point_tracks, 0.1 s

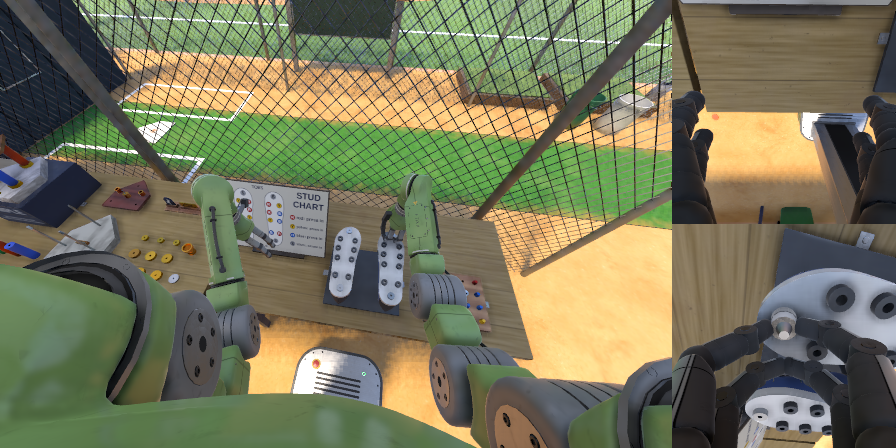R 198 40 851, -14 57 81, 8 82 -56, 15, tips 18 -15 145, 18 16 145, -18 4 141, -18 -5 141. L -281 70 718, 0 56 83, 98 15 -10, 126, tips 18 74 147, 18 -74 147, -18 -74 147, -18 74 147. Base. Camera 918, 0 -56 -83
0: (398.8, 214.5, 0.754)
1: (386.1, 229.6, 0.861)
2: (388.1, 237.3, 0.841)
3: (0.018, -0.015, 0.145)
4: (0.018, 0.016, 0.145)
5: (-0.018, 0.004, 0.141)
6: (-0.018, -0.005, 0.141)
10: (233.1, 223.9, 0.619)
11: (268.9, 248.5, 0.710)
12: (225.8, 241.4, 0.725)
13: (0.018, 0.074, 0.147)
14: (0.018, -0.074, 0.147)
15: (-0.018, -0.074, 0.147)
16: (-0.018, 0.074, 0.147)
base: (0.000, 0.000, 0.000)

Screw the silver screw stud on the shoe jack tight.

0: (399.0, 214.4, 0.753)
1: (388.2, 229.4, 0.860)
2: (386.6, 233.5, 0.849)
3: (0.018, 0.023, 0.119)
4: (0.018, -0.035, 0.103)
5: (-0.018, -0.034, 0.108)
6: (-0.018, 0.034, 0.108)
10: (233.0, 224.0, 0.618)
11: (268.8, 248.6, 0.710)
12: (225.7, 241.5, 0.725)
